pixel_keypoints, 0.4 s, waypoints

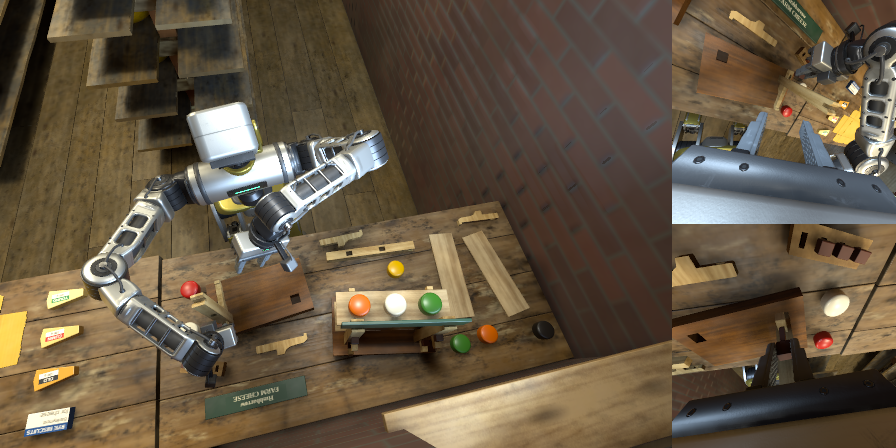R -322 294 907, -16 4 99, -95 27 -17, 19. L -203 95 775, -42 57 71, -77 19 -61, 46. Base. Camera 1119, 4 -43 -90

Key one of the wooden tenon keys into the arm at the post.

R376671512388649508381652512 L427518500
